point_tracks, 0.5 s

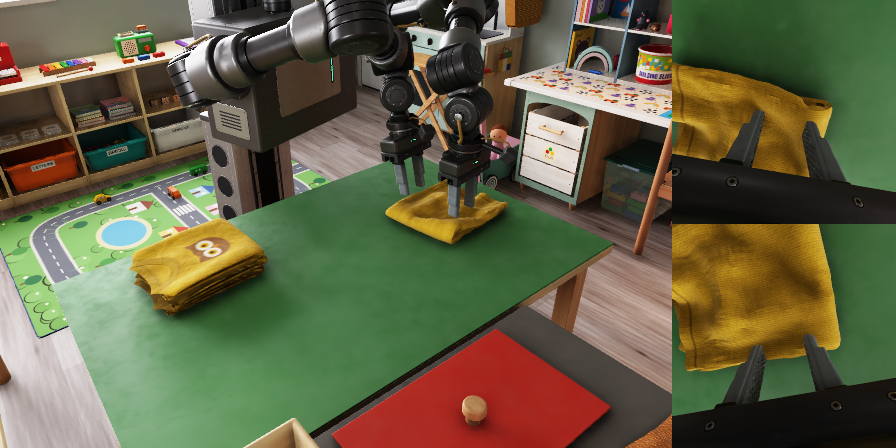R 170 -86 1200, 20 90 39, -73 40 -55, 42. L 260 -38 1112, 6 84 53, -73 40 -55, 42. Base. Camera 626, -5 -85 -52
0: (403.1, 132.3, 1.154)
1: (420.2, 179.4, 1.217)
2: (402.0, 189.3, 1.183)
10: (464.7, 151.6, 1.048)
11: (451.5, 210.6, 1.095)
12: (469.7, 199.2, 1.129)
base: (0.000, 0.000, 0.000)

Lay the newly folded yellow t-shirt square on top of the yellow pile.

0: (391.6, 140.4, 1.142)
1: (408.4, 187.6, 1.207)
2: (389.7, 197.7, 1.173)
10: (453.6, 160.6, 1.037)
11: (440.6, 219.9, 1.083)
12: (459.3, 208.3, 1.118)
